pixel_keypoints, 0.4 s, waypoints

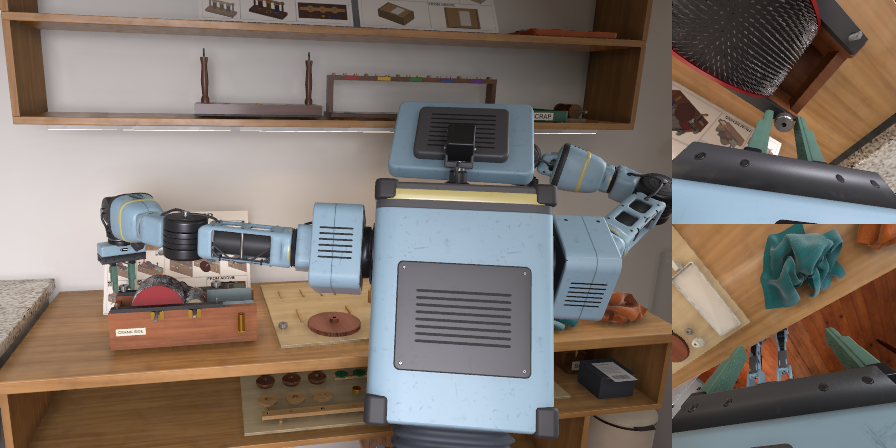R 486 29 1505, -2 97 24, 99 5 -9, 110. L -562 164 1497, -4 97 23, -81 11 -57, 30. Base. Camera 654, 2 -97 -24

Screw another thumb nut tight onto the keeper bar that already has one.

R685449500 L286526500284595493293586506 B500500500
